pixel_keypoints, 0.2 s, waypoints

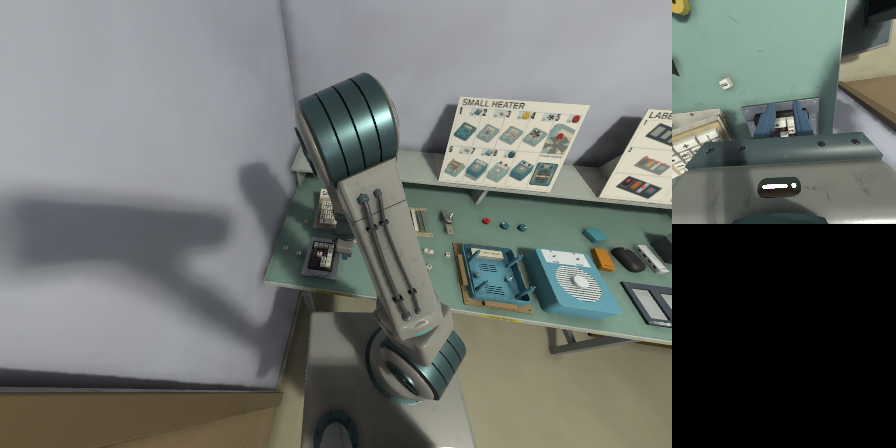R 33 99 773, 0 60 80, -20 78 -59, 24. Base. Camera 766, 0 -60 -80

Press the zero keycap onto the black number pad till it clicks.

R529508508527528510524547503 B500500500
